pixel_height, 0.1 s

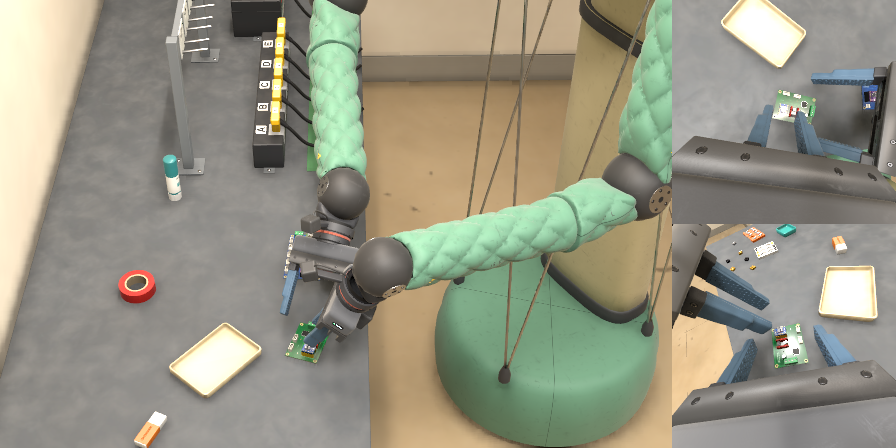R -60 1380 1221, -26 56 -78, -95 0 32, 80. L -50 1364 1172, -49 86 16, 31 0 95, 31. Camera 1434, -1 69 72, 100 1 0

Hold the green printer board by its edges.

R310318047501500500500 L314330065500501499500
